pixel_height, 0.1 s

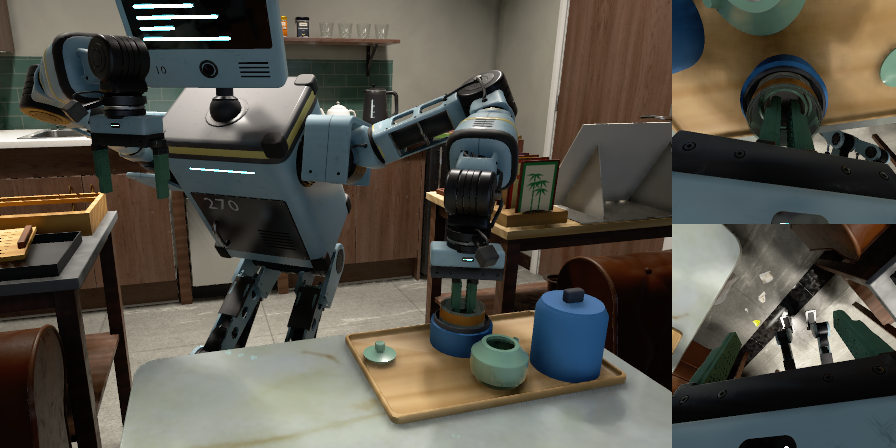R -341 176 839, 0 100 0, -93 0 36, 110. L 208 375 764, 0 100 -1, -99 0 14, 9. Base. Camera 429, 0 27 96, 100 0 0

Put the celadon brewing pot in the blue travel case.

R133187253 L462297086500500500501 B500500500
